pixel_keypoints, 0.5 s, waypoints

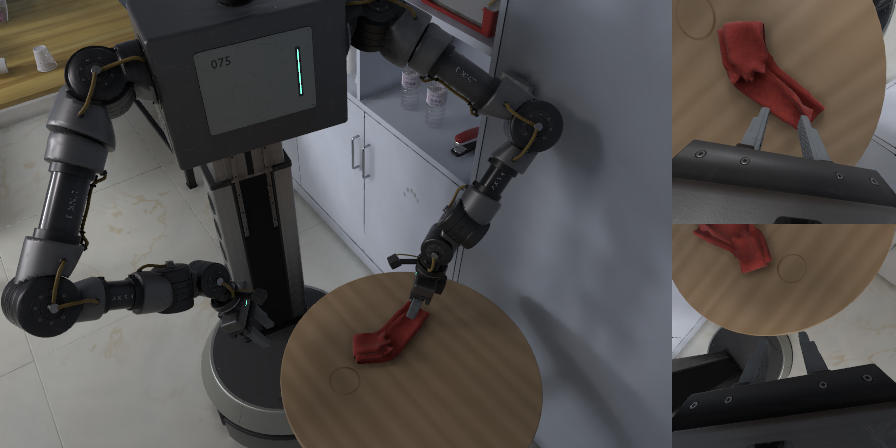R -155 242 1291, 51 63 59, -5 70 -71, 41. L 185 195 1385, -19 74 65, 27 -59 76, 41. Base. Camera 1818, -3 -71 -70

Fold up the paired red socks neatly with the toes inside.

R397616501 L598575496592600506575625514 B500500500
